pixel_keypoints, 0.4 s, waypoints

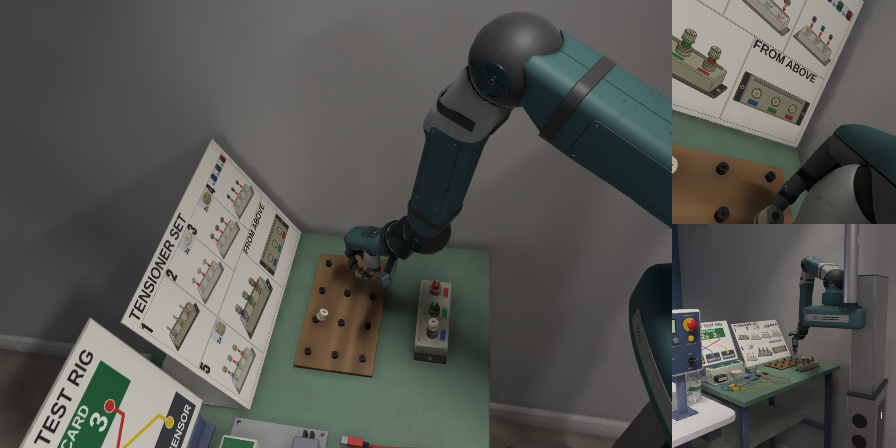R 47 88 1103, -4 64 76, -70 -56 44, 5, tips 15 32 124, 16 59 126, 6 45 63. Camera 1824, -6 -66 -75

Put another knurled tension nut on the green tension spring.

R572513445567578450559569448t501511497i501489497m500500499
